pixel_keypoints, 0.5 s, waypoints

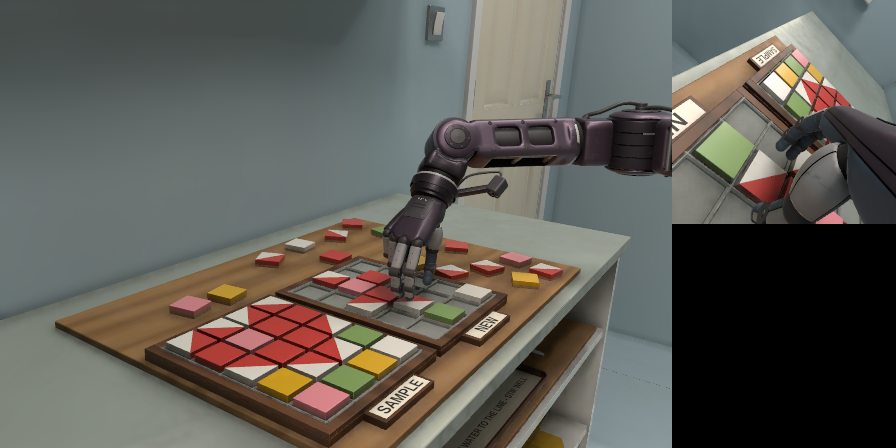R 108 81 846, -4 96 27, -58 20 -79, 50, tips 13 8 105, 20 71 105, 6 71 105, -8 34 55, -18 33 48. Base. Camera 360, 4 -96 -27

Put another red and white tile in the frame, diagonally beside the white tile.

R650425669656530654627542673t500500500i500500500m500500500r500500500l500500501
